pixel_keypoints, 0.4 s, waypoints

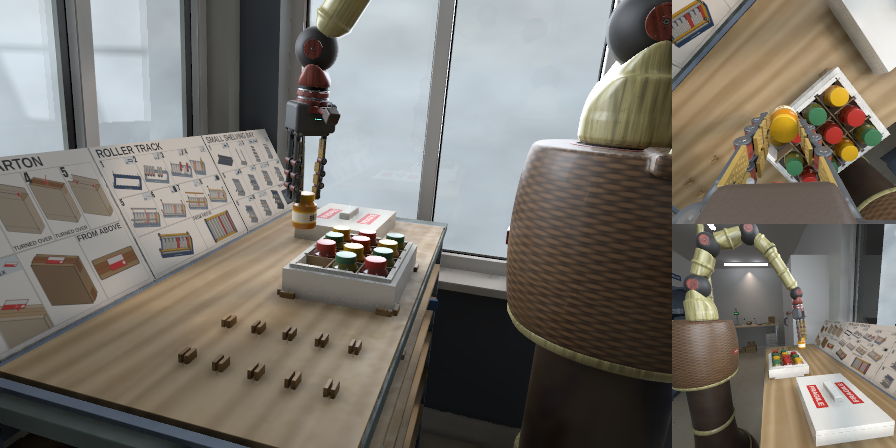R -64 -71 1012, -10 94 33, 84 -10 54, 40. Base. Camera 395, 6 -97 -26

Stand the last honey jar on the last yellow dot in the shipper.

R486379422469472428493470422 B500500500
